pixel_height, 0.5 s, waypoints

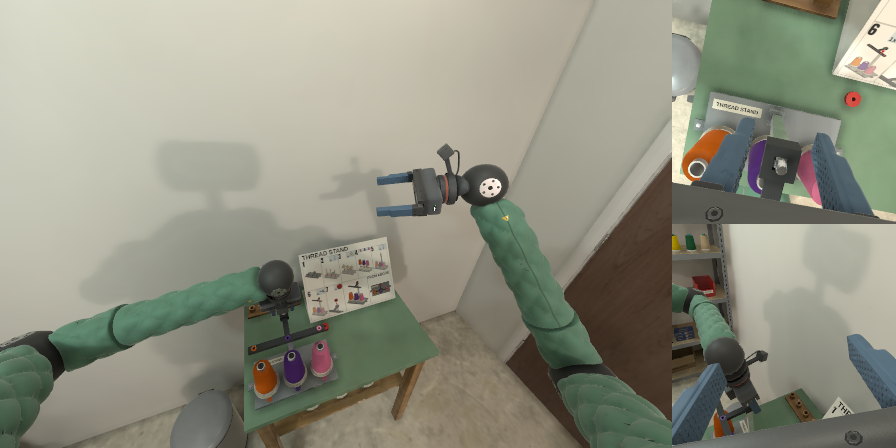R 108 226 480, -96 19 19, 13 -27 95, 99. L -170 613 456, -10 96 27, 95 0 33, 47. Camera 887, 0 54 84, 100 0 0

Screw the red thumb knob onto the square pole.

R359234534482514466491 L258293278499483500500
